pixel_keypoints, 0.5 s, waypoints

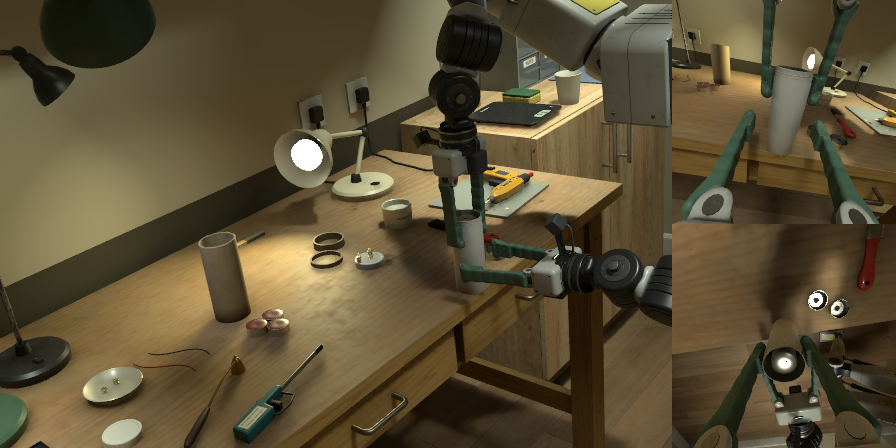R 229 13 1384, 15 91 39, 68 -38 63, 52. L 259 64 1381, -73 -8 68, 65 -38 65, 88. Camera 691, -14 -91 -39

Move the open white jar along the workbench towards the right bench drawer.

R623414500619520502639500498 L695560513650531512618568512
